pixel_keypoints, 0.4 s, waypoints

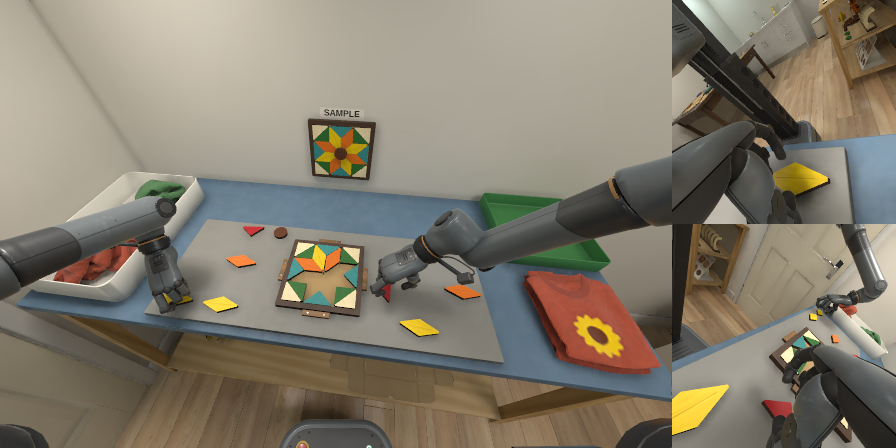R 143 166 625, 1 68 73, -99 9 -6, 26, tips 17 18 108, 27 75 109, 6 44 75, -13 40 67. L -416 187 644, 0 68 73, -47 -64 60, 25, tips 17 -18 107, 27 -74 109, 6 -44 75, -13 -40 67. Base. Camera 630, 0 -68 -73

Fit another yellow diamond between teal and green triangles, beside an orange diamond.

R612546521603583525592592509i500501501m500499500r500500500 L316568500340597497342614504t500501500i500499500m500500500r500500500 B500500500
